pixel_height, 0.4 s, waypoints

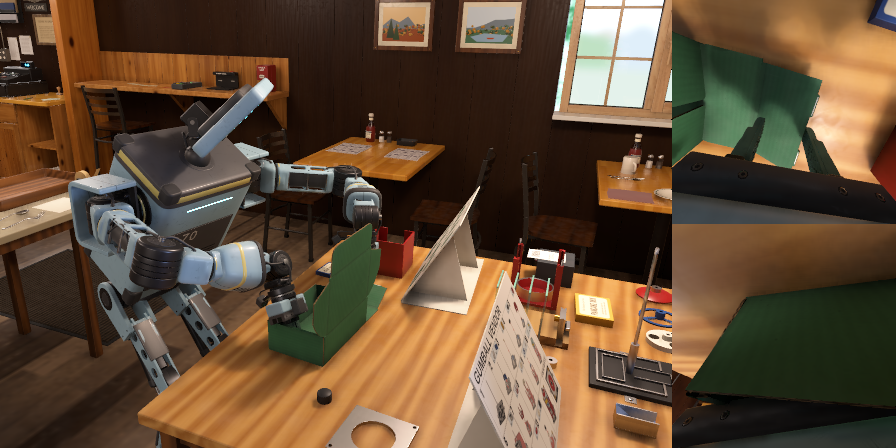R -81 739 1153, 32 86 -39, 45 22 87, 4. L 88 717 1458, -2 100 -5, 47 6 88, 53. Base. Camera 759, 0 34 94, 100 -1 0

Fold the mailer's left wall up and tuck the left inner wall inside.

R298354000500501497503 L358280063498500501498 B500500500
